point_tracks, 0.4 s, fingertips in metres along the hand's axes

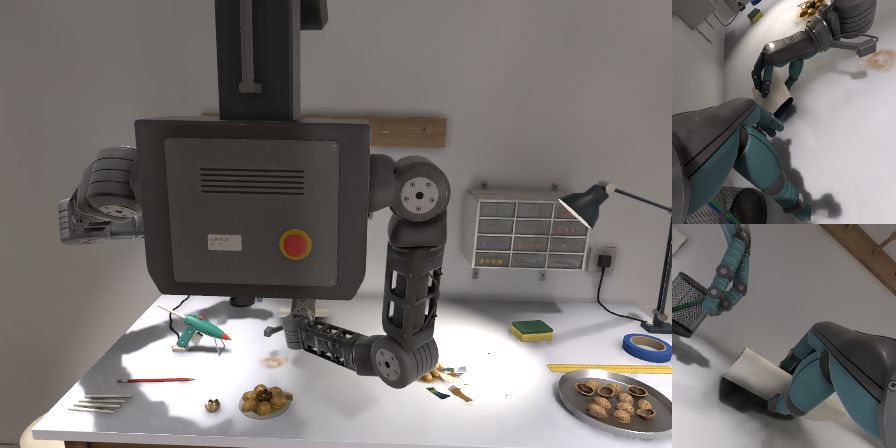R -98 251 1410, 3 42 91, 4 -91 42, 28, tips 15 21 126, 21 63 128, 3 66 128, -14 65 124. L -277 206 1402, -15 96 24, -99 -13 -9, 96, tips 15 11 123, 21 -104 125, 4 -105 125, -12 -105 122. Base. Camera 1395, 2 -97 -25
0: (297.5, 297.0, 1.302)
1: (300.9, 316.8, 1.400)
2: (302.1, 300.6, 1.421)
3 thumb: (0.015, 0.021, 0.126)
4 index: (0.021, 0.063, 0.128)
5 middle: (0.003, 0.066, 0.128)
6 ring: (-0.014, 0.065, 0.124)
10: (244.1, 255.1, 1.373)
11: (219.6, 291.6, 1.397)
12: (259.7, 296.4, 1.408)
13 thumb: (0.015, 0.011, 0.123)
14 index: (0.021, -0.104, 0.125)
15 middle: (0.004, -0.105, 0.125)
16 ring: (-0.012, -0.105, 0.122)
base: (0.000, 0.000, 0.000)

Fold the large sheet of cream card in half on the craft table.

0: (295.7, 296.3, 1.266)
1: (298.8, 325.2, 1.353)
2: (301.1, 294.1, 1.394)
3 thumb: (0.015, 0.004, 0.124)
4 index: (0.021, 0.090, 0.126)
5 middle: (0.004, 0.089, 0.125)
6 ring: (-0.013, 0.090, 0.122)
10: (244.1, 255.2, 1.373)
11: (219.5, 291.6, 1.397)
12: (259.6, 296.4, 1.407)
13 thumb: (0.015, 0.010, 0.124)
16 ring: (-0.012, -0.104, 0.122)
